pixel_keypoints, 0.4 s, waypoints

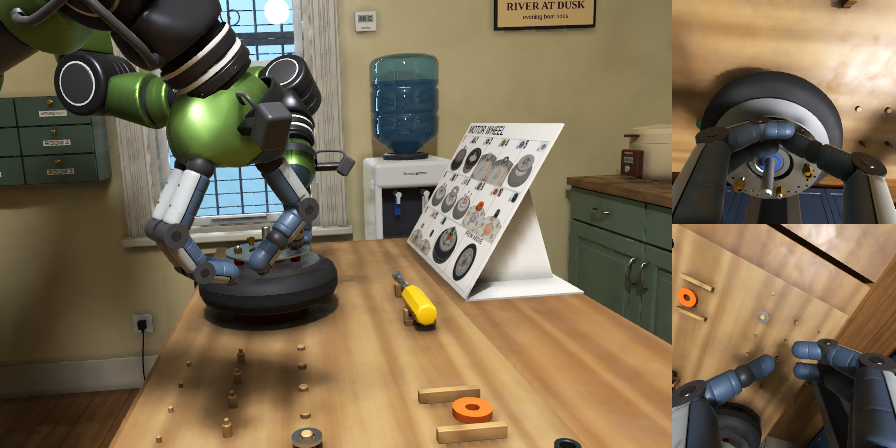R -72 41 428, 4 98 18, -81 14 -58, 16, tips 0 -17 130, 12 16 131, -12 16 131. L -53 35 792, 4 98 19, 3 18 -98, 0, tips 0 7 127, 12 0 126, -12 -11 131. Base. Camera 284, -4 -98 -18

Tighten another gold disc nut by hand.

R395341501430571503383586497t500501500i500500500m500500500 L457417500457545501465541498t500487492i500505497m500517489 B500500500
